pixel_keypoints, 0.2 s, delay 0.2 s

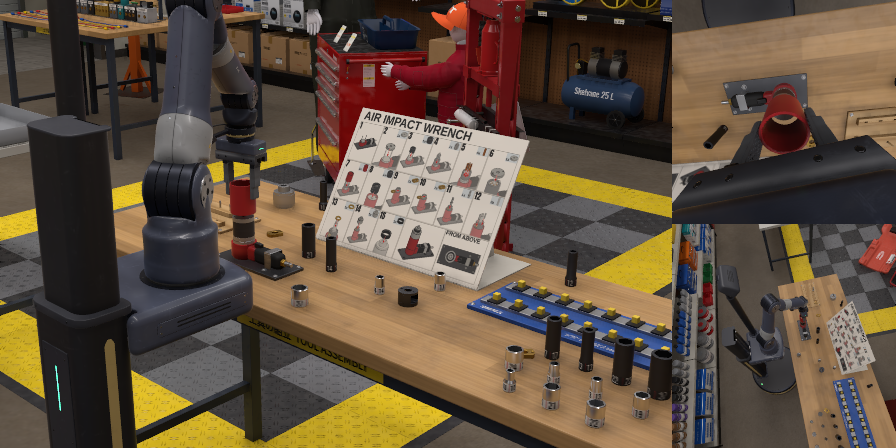R -212 -74 2258, 0 95 32, -84 -17 51, 59. Base. Camera 833, 0 -95 -33

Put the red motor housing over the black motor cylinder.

R404380501418460502394453500 B500500500
